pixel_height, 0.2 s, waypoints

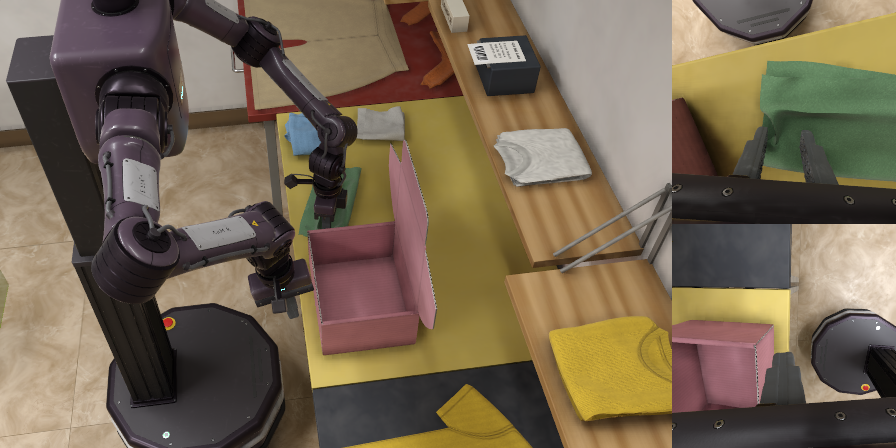R -95 1195 826, 17 99 2, -96 17 -23, 0. L -30 1368 1205, 0 100 0, 16 0 99, 33. Base. Camera 1397, -1 75 66, 100 1 0

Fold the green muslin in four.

R291310202 L328225021500500500500 B500500500
